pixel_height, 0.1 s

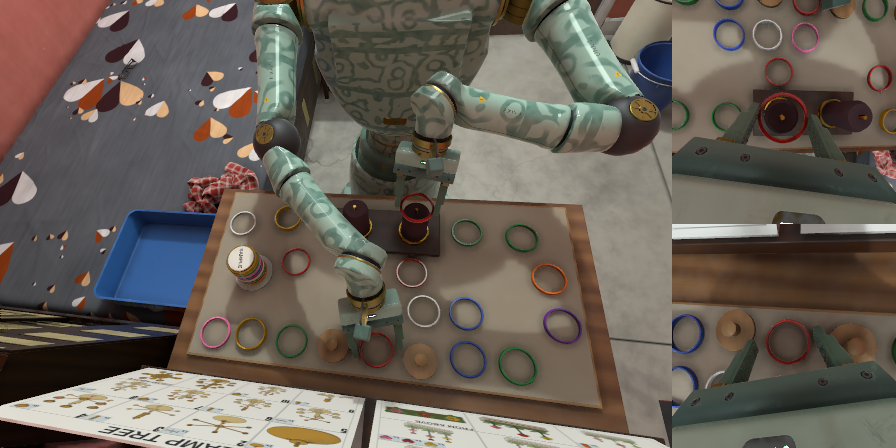R -11 742 117, 9 85 -52, -99 0 -16, 78. L 87 638 373, -14 91 -40, -95 0 32, 67. Base. Camera 785, -11 88 47, 99 12 0

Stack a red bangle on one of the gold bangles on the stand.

R375346039500499500500 L417207130500500500495 B500500500
